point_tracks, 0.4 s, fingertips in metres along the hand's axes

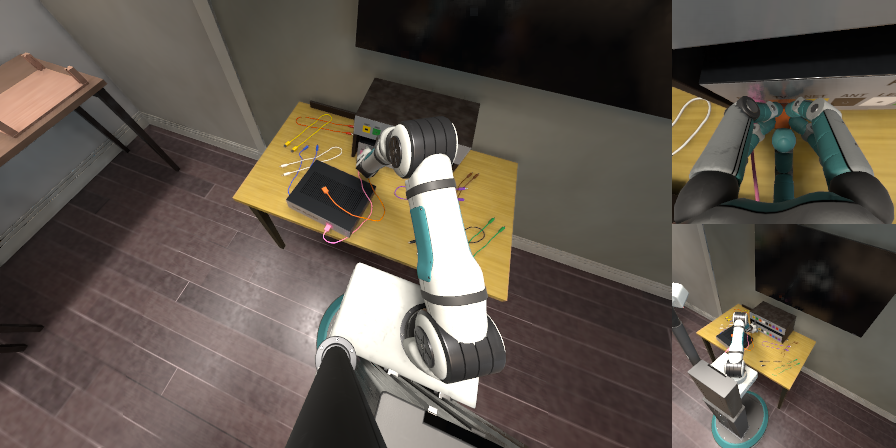R 159 -304 1044, 17 -37 91, 27 91 32, 18, tips 0 -17 147, 16 -5 147, 10 9 143, 12 -17 93, -16 -7 146. Base. Camera 1637, 0 -42 -91
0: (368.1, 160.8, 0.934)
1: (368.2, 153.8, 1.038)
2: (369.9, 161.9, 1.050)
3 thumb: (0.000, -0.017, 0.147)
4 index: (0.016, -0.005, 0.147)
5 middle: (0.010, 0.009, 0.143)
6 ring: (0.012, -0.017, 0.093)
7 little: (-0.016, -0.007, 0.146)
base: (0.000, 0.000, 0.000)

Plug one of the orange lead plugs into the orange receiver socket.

0: (366.6, 164.3, 0.927)
1: (367.2, 158.5, 1.033)
2: (368.2, 163.4, 1.040)
5 middle: (-0.001, 0.001, 0.136)
6 ring: (0.012, -0.017, 0.094)
7 little: (-0.001, 0.000, 0.137)
